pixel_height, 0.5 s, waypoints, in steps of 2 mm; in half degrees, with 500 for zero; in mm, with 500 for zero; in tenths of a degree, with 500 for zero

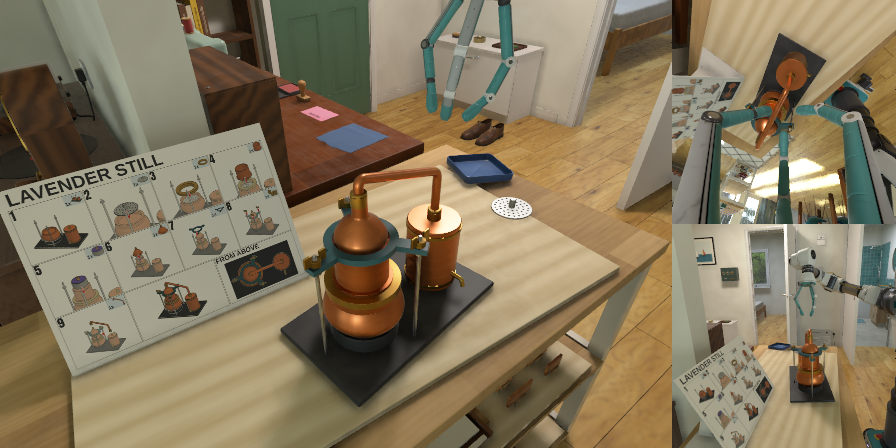R 144 226 574, -24 95 -20, 62 0 -78, 43, tips 0 -28 199, 24 14 199, -24 14 199. Base. Camera 1329, -4 58 81, 100 7 0

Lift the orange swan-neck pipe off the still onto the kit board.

R451108551500500500504t500499500i502501500m498501500 B496524532
